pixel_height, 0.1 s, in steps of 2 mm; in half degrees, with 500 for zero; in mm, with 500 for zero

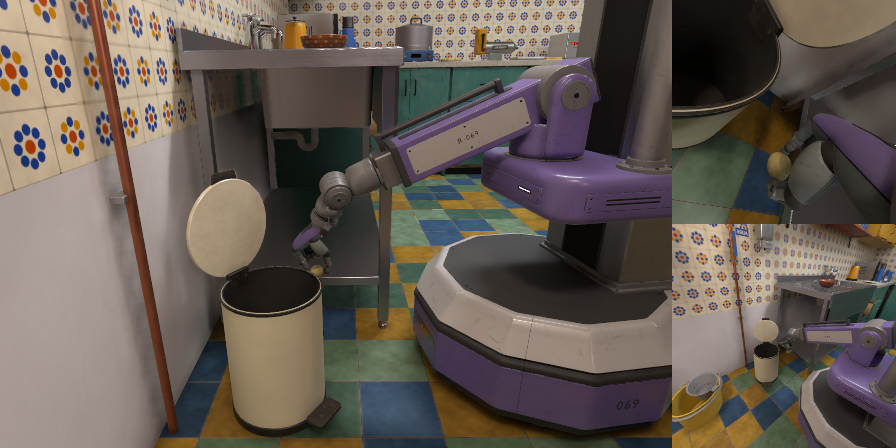R -60 468 965, 26 96 11, -93 21 31, 14, tips 14 21 122, 16 67 123, 7 33 74, -8 29 68, -17 30 60. Camera 714, -1 34 94, 100 2 0

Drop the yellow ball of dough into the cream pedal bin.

R308255148501502499486t501509498i501493499m500500499r500500497l501500501
